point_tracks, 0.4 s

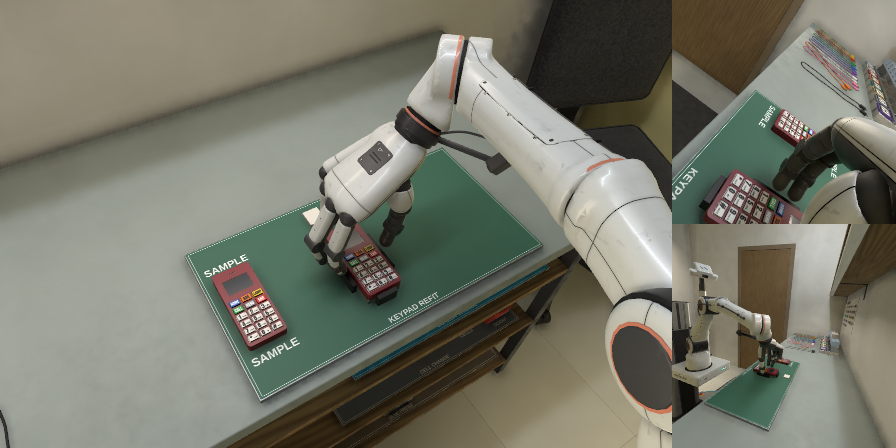R 38 36 796, -6 64 77, -86 36 -36, 69, tips 21 20 177, 34 110 179, 9 111 178, -14 57 94, -31 56 85. Base. Camera 688, 5 -63 -77
0: (368.6, 193.0, 0.704)
1: (384.5, 236.2, 0.812)
2: (334.8, 258.3, 0.780)
3: (0.021, 0.020, 0.177)
4: (0.034, 0.110, 0.179)
5: (0.009, 0.111, 0.178)
6: (-0.014, 0.057, 0.094)
7: (-0.031, 0.056, 0.085)
base: (0.000, 0.000, 0.000)

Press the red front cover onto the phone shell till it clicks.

0: (371.0, 179.2, 0.684)
1: (385.8, 226.0, 0.792)
2: (337.2, 247.1, 0.760)
3: (0.021, 0.023, 0.177)
4: (0.034, 0.109, 0.178)
5: (0.009, 0.110, 0.178)
7: (-0.030, 0.056, 0.084)
